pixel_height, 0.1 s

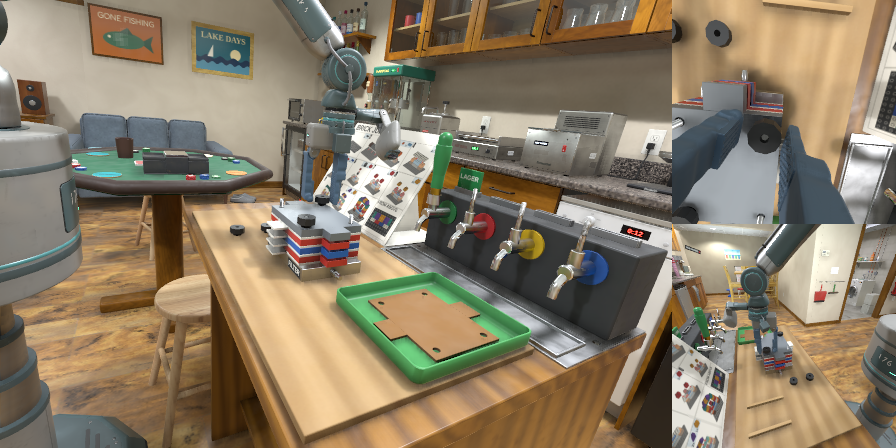R 8 176 731, 1 100 0, 95 0 30, 41. Camera 295, 3 30 95, 99 -10 0

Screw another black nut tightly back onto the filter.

R328195121500440500500
